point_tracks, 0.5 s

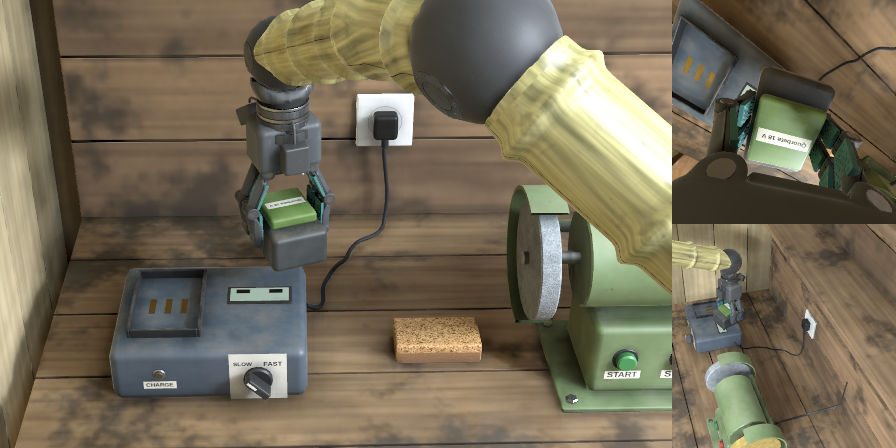R -64 -3 1418, -1 85 53, 92 -20 32, 74. Camera 930, 1 -84 -54
0: (282.6, 136.4, 1.354)
1: (249.2, 227.8, 1.403)
2: (318.8, 213.2, 1.433)

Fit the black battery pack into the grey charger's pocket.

0: (191.4, 152.1, 1.322)
1: (166.1, 238.3, 1.383)
2: (227.8, 236.6, 1.388)
